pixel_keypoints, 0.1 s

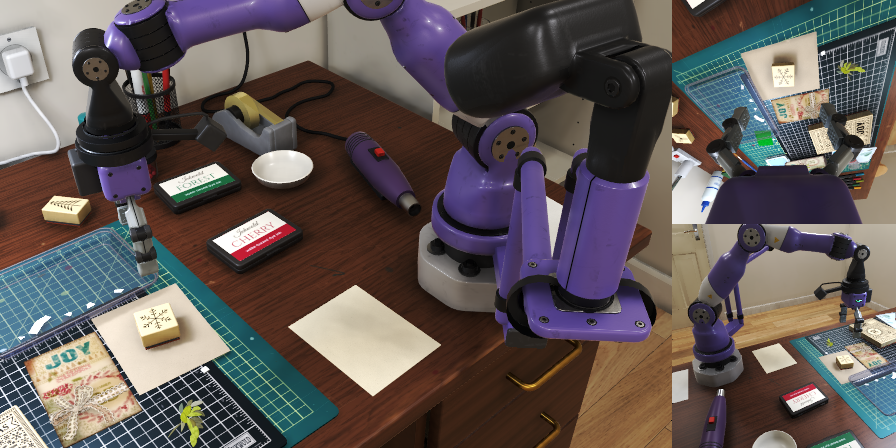R -204 23 757, 2 80 60, 42 54 -73, 82. Camera 600, -1 -80 -60

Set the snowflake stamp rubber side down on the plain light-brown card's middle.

done
